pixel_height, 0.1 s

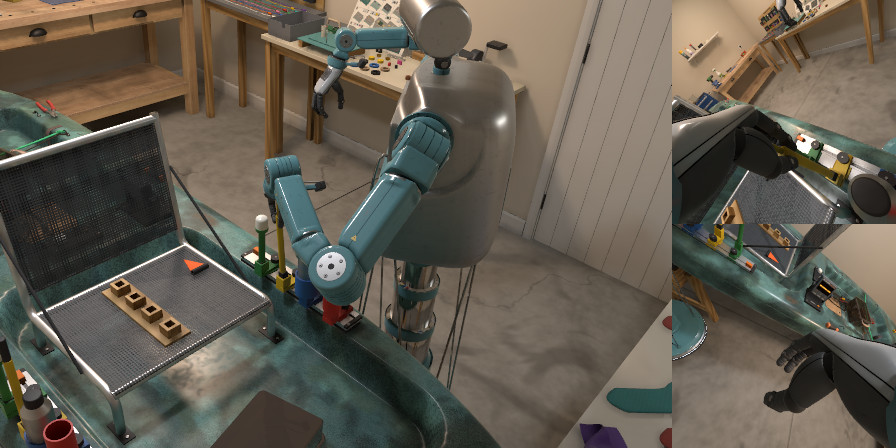R 41 817 1883, 28 95 14, -85 31 -43, 43, tips 15 18 125, 24 76 126, 6 76 125. L -83 850 1278, 5 100 2, 35 1 -94, 6, tips 15 -35 124, 25 -55 126, 7 -58 125. Base. Camera 1066, 4 55 83, 100 -6 0

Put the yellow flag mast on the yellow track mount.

R331108249500500500499t500500500i500501500m500500500 L284222207500501505494t504478492i497512495m499510495 B500500500
